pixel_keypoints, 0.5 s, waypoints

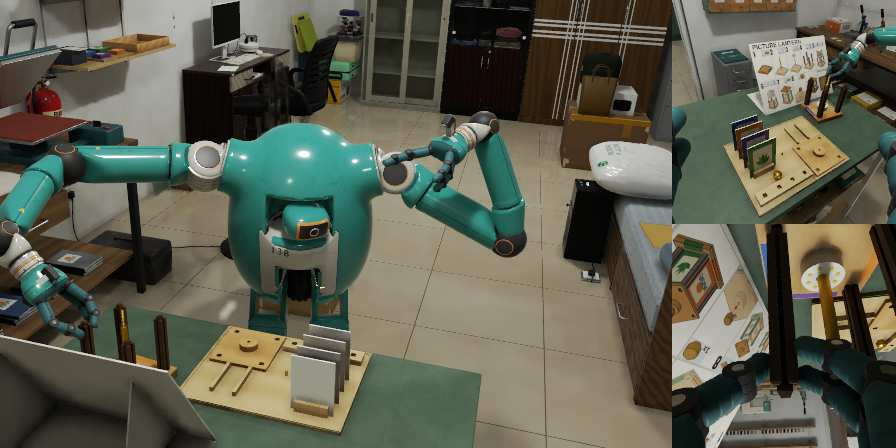R -492 203 1276, 66 75 4, 37 -37 85, 13, tips 0 -16 145, 12 15 146, -12 15 146. L 167 -113 1417, -75 48 -45, -64 -35 68, 126, tips 0 75 145, 12 -74 147, -12 -74 147. Base. Camera 873, 4 -91 -40

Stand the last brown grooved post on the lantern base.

R208593504245665508252657499t500510496i500493497m500494497 L613385500 B500500500
